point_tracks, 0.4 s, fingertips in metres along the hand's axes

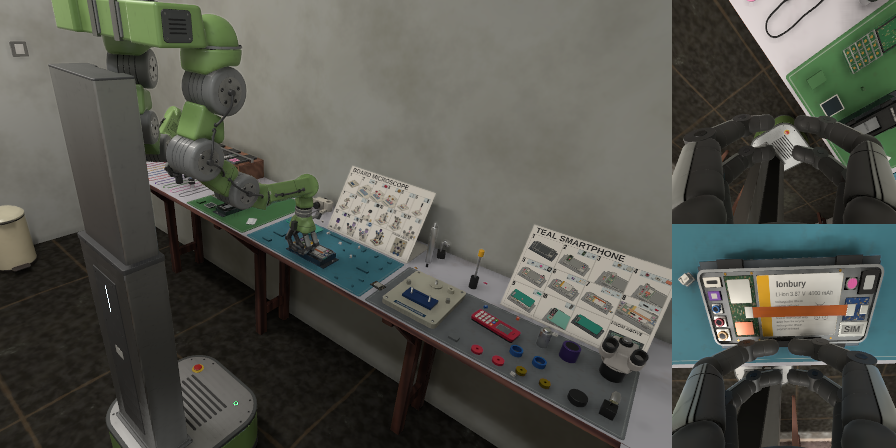R -126 100 1515, -9 90 43, 76 34 -55, 9, tips 19 -12 131, 18 12 131, -18 10 131, -18 -10 131. L -661 -202 1787, -7 89 44, 97 -4 25, 19, tips 19 17 131, 18 -17 131, -18 -17 131, -18 17 131. Base. Camera 807, 7 -89 -45
0: (302.0, 220.7, 1.463)
1: (297.5, 248.9, 1.523)
2: (303.1, 251.8, 1.507)
3 thumb: (0.019, -0.012, 0.131)
4 index: (0.018, 0.012, 0.131)
5 middle: (-0.018, 0.010, 0.131)
6 ring: (-0.018, -0.010, 0.131)
10: (178.5, 148.8, 1.734)
11: (185.8, 175.9, 1.792)
12: (176.3, 176.0, 1.782)
13 thumb: (0.019, 0.017, 0.131)
14 index: (0.018, -0.017, 0.131)
15 middle: (-0.018, -0.017, 0.131)
16 ring: (-0.018, 0.017, 0.131)
base: (0.000, 0.000, 0.000)

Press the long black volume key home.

0: (301.9, 220.8, 1.464)
1: (298.2, 249.3, 1.521)
2: (302.1, 251.4, 1.510)
3 thumb: (0.019, -0.006, 0.131)
4 index: (0.018, 0.004, 0.131)
5 middle: (-0.018, 0.004, 0.131)
6 ring: (-0.018, -0.004, 0.131)
10: (178.5, 148.8, 1.734)
11: (185.8, 175.9, 1.792)
12: (176.4, 176.0, 1.783)
15 middle: (-0.018, -0.016, 0.130)
16 ring: (-0.018, 0.016, 0.131)
